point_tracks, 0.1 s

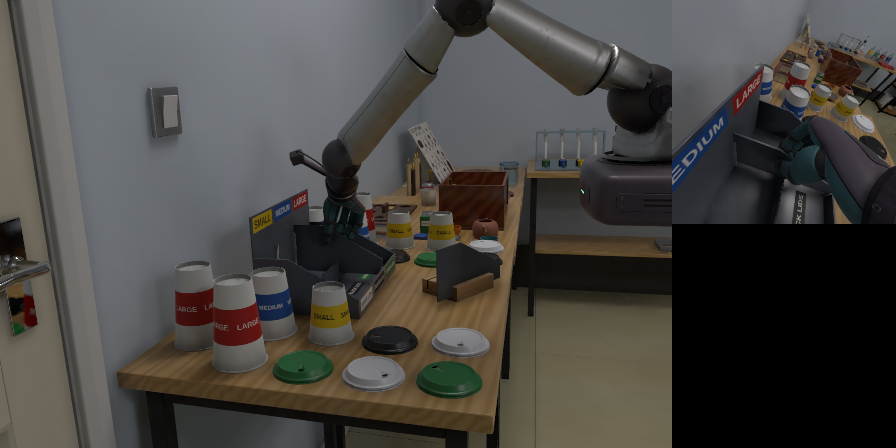R -16 28 1331, -27 90 35, 37 -25 90, 0, tips 14 40 124, 21 53 124, 5 54 124, -12 66 122, -28 68 109. Base. Camera 427, -5 -97 -22
0: (342.6, 185.6, 1.288)
1: (325.9, 237.1, 1.322)
2: (329.4, 234.7, 1.340)
3: (0.014, 0.040, 0.124)
4: (0.021, 0.053, 0.124)
5: (0.005, 0.054, 0.124)
6: (-0.012, 0.066, 0.122)
7: (-0.028, 0.068, 0.109)
base: (0.000, 0.000, 0.000)

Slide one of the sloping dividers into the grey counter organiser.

0: (341.9, 188.9, 1.291)
1: (325.8, 240.6, 1.324)
2: (329.3, 238.0, 1.342)
3: (0.014, 0.052, 0.120)
4: (0.020, 0.046, 0.122)
5: (0.005, 0.048, 0.122)
7: (-0.027, 0.068, 0.109)
